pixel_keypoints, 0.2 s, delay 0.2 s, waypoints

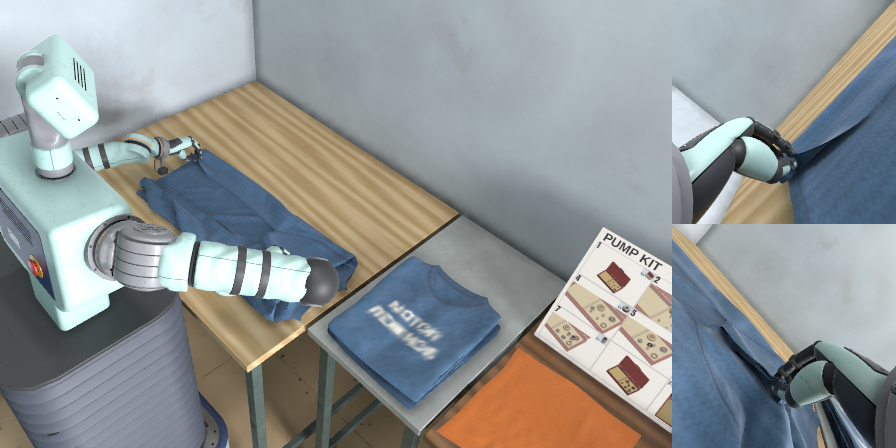R -138 105 1520, 26 40 88, 60 -78 18, 0, tips 14 37 102, 18 48 105, 3 45 104. L -422 -199 1828, 30 42 86, -66 74 -13, 0, tips 15 -37 102, 20 -48 105, 3 -44 103. Base. Camera 1174, 5 -72 -69

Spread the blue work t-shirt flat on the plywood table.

R424539500440570500445560500t501513494i499488495m500497499 L339370501357406501361398501t500487494i497514494m501502499 B500500500
